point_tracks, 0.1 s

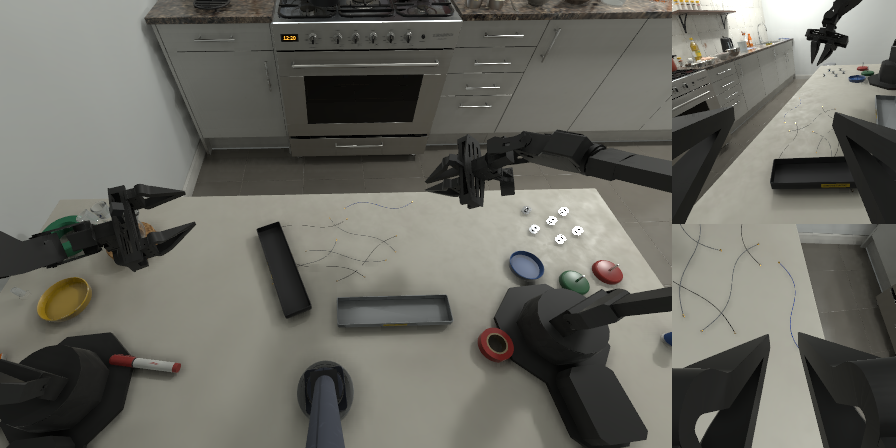R 212 -85 694, -59 23 77, 11 -93 36, 19. L -272 -24 560, 88 -32 35, 44 83 -35, 66. Camera 659, 0 -59 -81
0: (482.3, 164.1, 0.601)
1: (430.6, 192.4, 0.686)
2: (430.6, 176.9, 0.701)
10: (106.5, 231.4, 0.518)
11: (189.3, 229.7, 0.545)
12: (176.6, 190.7, 0.575)

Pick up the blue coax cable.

0: (467.3, 158.4, 0.617)
1: (423.6, 191.9, 0.705)
2: (422.4, 177.1, 0.721)
10: (106.5, 231.5, 0.518)
11: (189.3, 229.7, 0.545)
12: (176.5, 190.7, 0.576)
